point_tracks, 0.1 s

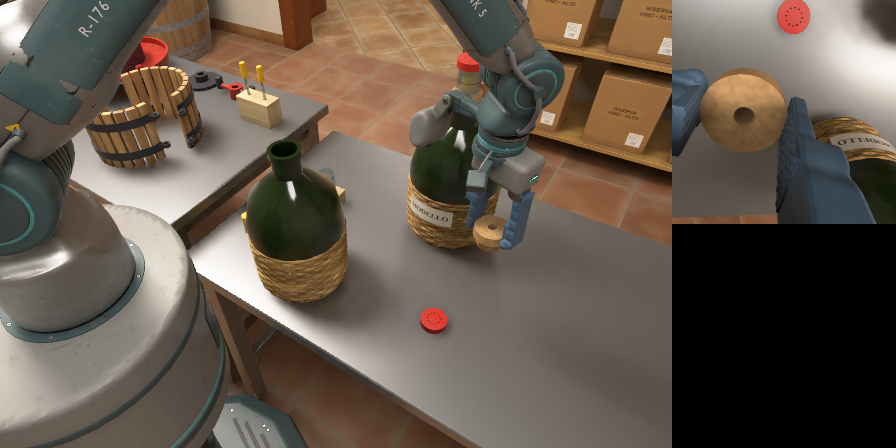R 224 -7 731, 2 69 72, -63 -56 55, 51. Camera 745, -6 -72 -69
0: (494.7, 158.1, 0.644)
1: (495.9, 231.1, 0.711)
2: (460.0, 206.2, 0.750)

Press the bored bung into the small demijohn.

0: (481.8, 123.5, 0.622)
1: (482.1, 200.8, 0.691)
2: (449.7, 179.5, 0.726)
